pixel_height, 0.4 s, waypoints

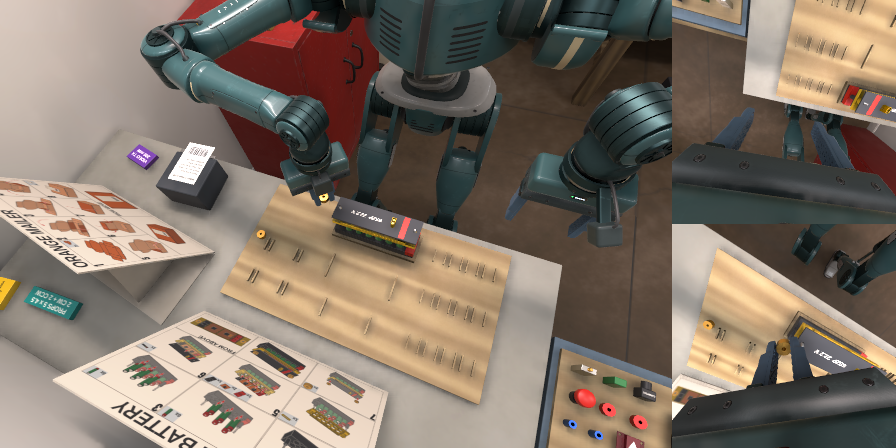R -90 568 340, 0 100 0, 94 0 34, 18. L 265 488 227, 0 100 0, -92 0 39, 80. Base. Camera 701, -10 89 44, 99 11 0

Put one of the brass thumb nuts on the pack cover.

R338200127501466499482 L542219213500500500500 B500500500
